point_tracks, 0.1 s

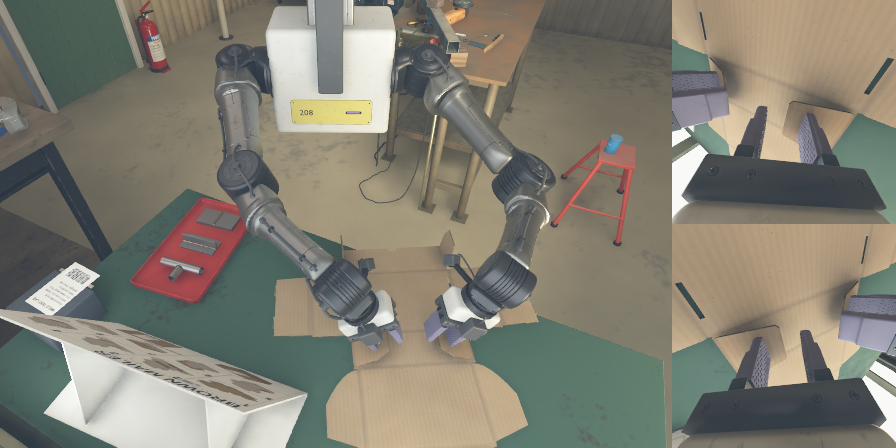R 92 209 817, 47 61 64, 88 -37 -29, 40. L 201 205 820, -45 66 60, 89 29 35, 40. Base. Camera 1605, -1 -72 -70
0: (355.6, 302.6, 0.741)
1: (369.3, 338.8, 0.826)
2: (398.3, 329.4, 0.808)
10: (482.6, 296.0, 0.748)
11: (453.6, 334.3, 0.831)
12: (427.9, 327.8, 0.810)
base: (0.000, 0.000, 0.000)

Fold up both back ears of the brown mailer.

0: (360.0, 277.7, 0.716)
1: (362.7, 319.5, 0.802)
2: (394.0, 312.1, 0.792)
10: (493.4, 275.6, 0.716)
11: (470.4, 317.9, 0.802)
12: (441.9, 313.2, 0.786)
